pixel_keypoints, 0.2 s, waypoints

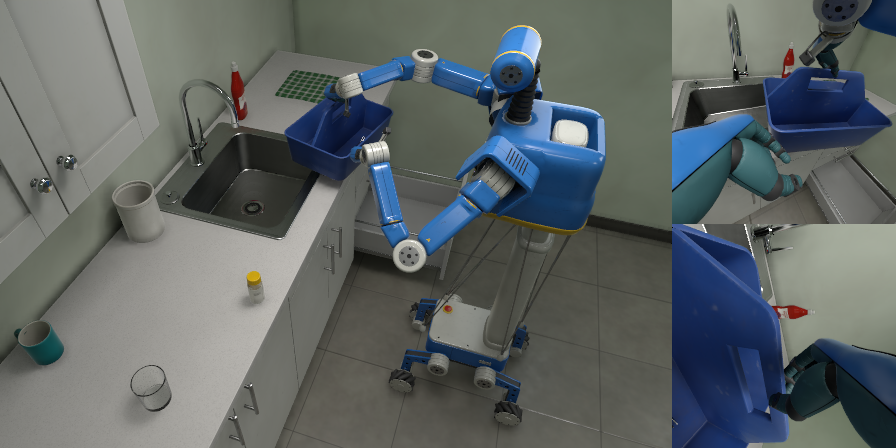R 19 -464 1958, 34 9 94, -87 -35 35, 7, tips 15 36 124, 20 58 125, 4 58 125. L 118 -225 1790, 45 9 89, 87 17 -46, 11, tips 15 -28 125, 15 -65 126, 6 -43 74. Base. Camera 2330, -1 -71 -71

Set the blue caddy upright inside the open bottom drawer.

R504287513514302515510301512t499526488i500482492m500491496 L519390499536402501530400498t500500500i500500500m500500500 B500500500
